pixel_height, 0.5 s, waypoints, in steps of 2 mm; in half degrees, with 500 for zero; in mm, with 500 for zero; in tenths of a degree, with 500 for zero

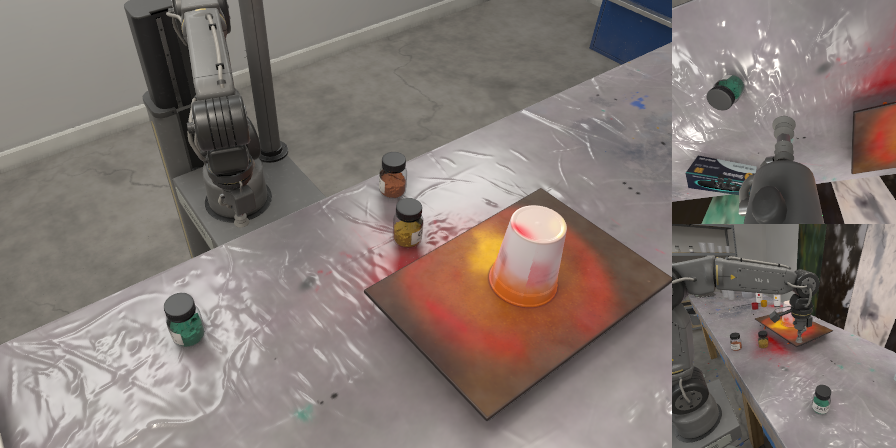R -180 702 721, 0 100 0, 85 0 53, 40. Base. Camera 1812, -2 70 71, 100 4 0

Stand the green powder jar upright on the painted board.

R170271535500500500500
